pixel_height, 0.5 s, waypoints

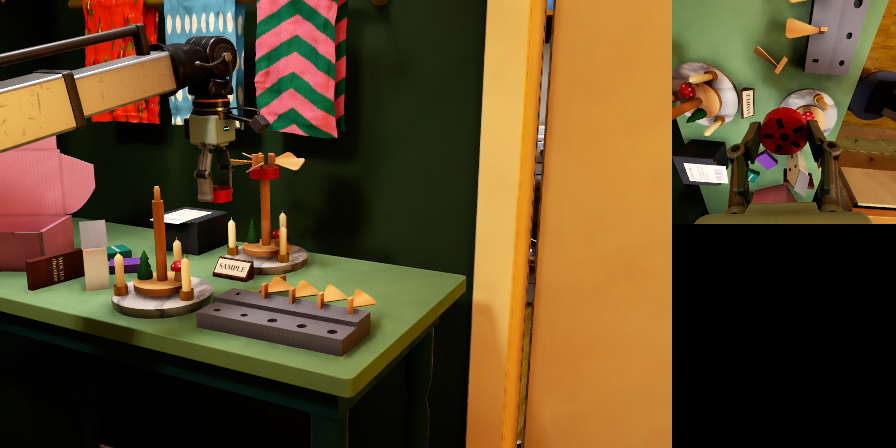R -211 233 1205, 1 100 0, -33 0 -94, 56. Base. Camera 426, 0 24 97, 100 0 0

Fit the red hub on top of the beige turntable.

R156167237500506501490 B500500500
